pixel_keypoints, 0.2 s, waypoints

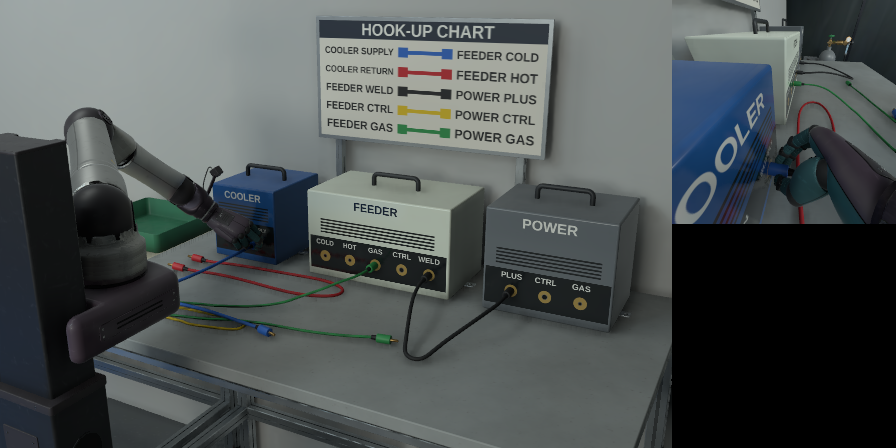R -216 50 2007, 37 62 69, 80 17 -58, 11, tips 13 35 123, 23 60 125, 8 62 126, -10 43 56, -22 42 51. Base. Camera 1547, -2 -95 -31

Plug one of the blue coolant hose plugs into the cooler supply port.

R393481496412524495418526498t499500500i499500500m499500500r500499500l501500500
